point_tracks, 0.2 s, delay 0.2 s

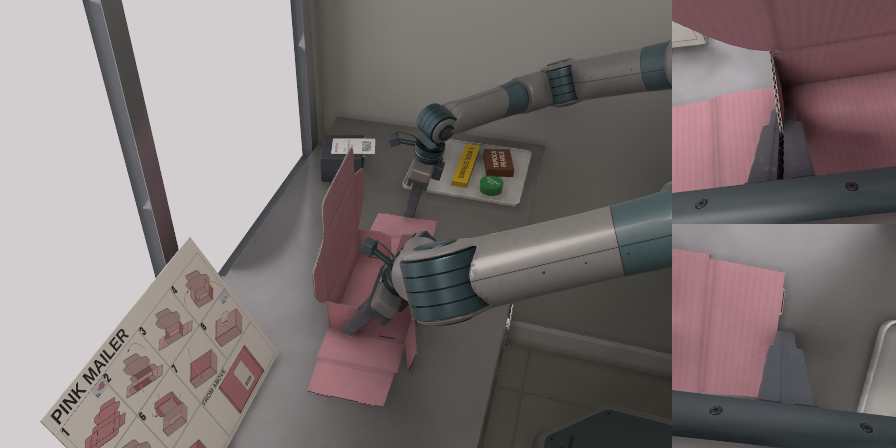R 182 -31 1721, -16 74 65, 28 -59 75, 0. L 30 207 1416, -49 58 65, 29 -59 75, 2. Base. Camera 1051, -4 -79 -61
0: (420.8, 171.9, 1.644)
1: (408.2, 212.9, 1.714)
2: (409.9, 208.2, 1.729)
10: (381.6, 294.6, 1.338)
11: (351.4, 321.6, 1.424)
12: (348.5, 329.3, 1.408)
base: (0.000, 0.000, 0.000)

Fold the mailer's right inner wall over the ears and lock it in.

0: (420.4, 169.4, 1.646)
1: (407.2, 212.5, 1.708)
2: (408.8, 208.3, 1.724)
10: (378.8, 299.9, 1.350)
11: (350.6, 327.5, 1.436)
12: (347.9, 334.6, 1.420)
base: (0.000, 0.000, 0.001)
